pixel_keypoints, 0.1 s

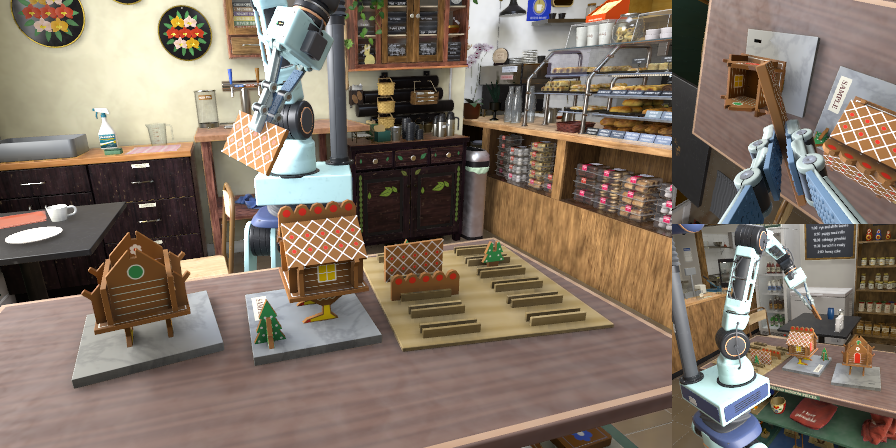R -125 -174 753, -42 90 8, 58 20 79, 7. Base. Camera 427, -4 -95 -31

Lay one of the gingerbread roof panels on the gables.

R429256475391349474401357466 B500500500
